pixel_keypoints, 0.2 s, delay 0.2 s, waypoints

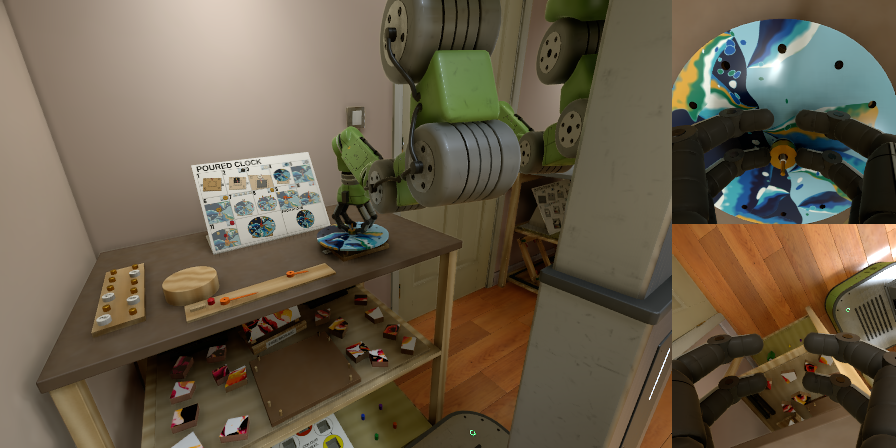R 523 -100 1032, 5 94 34, 1 34 -94, 30, tips 18 -23 131, 18 23 131, -18 23 131, -18 -23 131. L 59 19 903, 9 91 39, 83 15 -54, 16, tips 18 16 131, 18 -16 131, -18 -18 132, -18 17 132. Base. Camera 1211, -5 -94 -34

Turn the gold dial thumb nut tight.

R655402500t500500500i500500500m500500500r500500500 L518452491523513482521508488t500500500i500500500m500505498r500495498 B500499500
